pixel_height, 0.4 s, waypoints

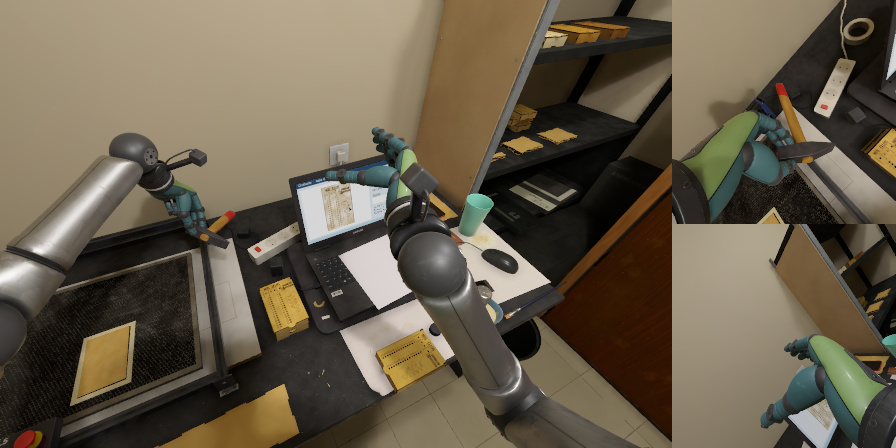R 34 228 407, -71 9 69, 66 -24 71, 96, tips 15 -12 123, 21 106 124, 4 106 125, -13 107 122, -28 104 102. L -345 473 494, 13 93 -34, 16 -36 -92, 18, tips 14 -29 124, 26 -62 125, 7 -62 125, -10 -43 56, -22 -42 51. Camera 697, 0 68 73, 100 0 0

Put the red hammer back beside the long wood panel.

R356154469 L196230221503501500485t506463483i495520492m498518490r500500500l500500500
